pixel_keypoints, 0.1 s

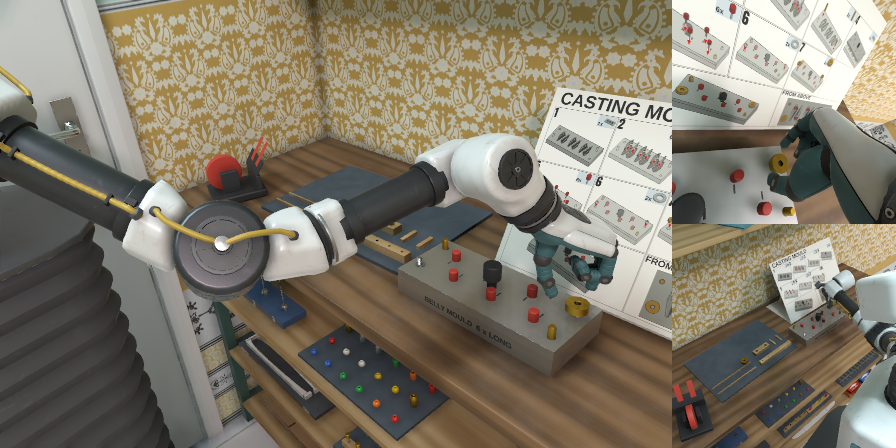R 310 80 699, 16 86 49, 99 -17 -2, 23, tips 14 20 124, 15 73 125, 7 44 74, -10 40 66, -22 39 60. Base. Camera 522, -10 -87 -48

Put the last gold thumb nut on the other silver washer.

R713430524693556517726543527t500500500i500500500m500500500r500500500l500500500 B500500500
